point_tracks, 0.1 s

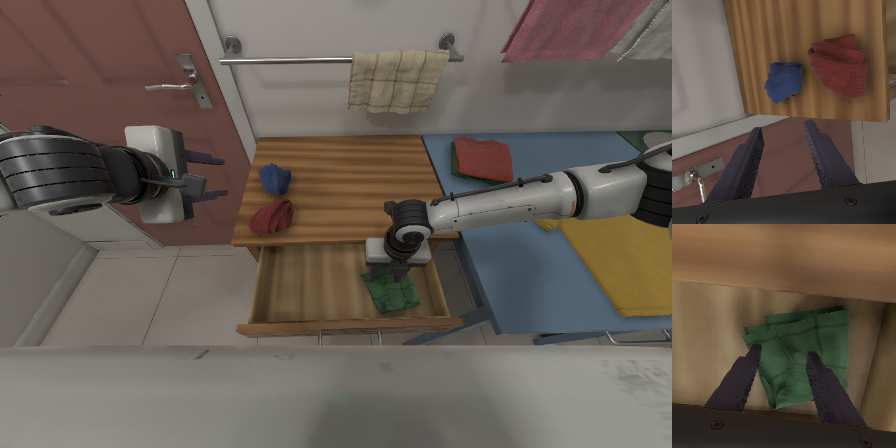R 129 142 599, 0 56 83, 100 2 -1, 55. L -244 -96 463, 5 -20 98, 2 98 19, 51. Base. Head 0 56. Camera 1329, 0 -56 -83
0: (392.9, 256.0, 0.500)
1: (369.1, 275.6, 0.600)
2: (397.3, 276.2, 0.599)
10: (172.7, 175.9, 0.346)
11: (218.9, 193.8, 0.470)
12: (214.8, 158.7, 0.456)
base: (0.000, 0.000, 0.000)
head: (0.000, 0.978)

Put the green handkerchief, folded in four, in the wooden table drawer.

0: (391.4, 259.2, 0.513)
1: (368.3, 277.7, 0.613)
2: (396.0, 278.4, 0.612)
10: (172.7, 176.0, 0.346)
11: (218.8, 193.8, 0.470)
12: (214.7, 158.8, 0.457)
head: (-0.001, 0.975)
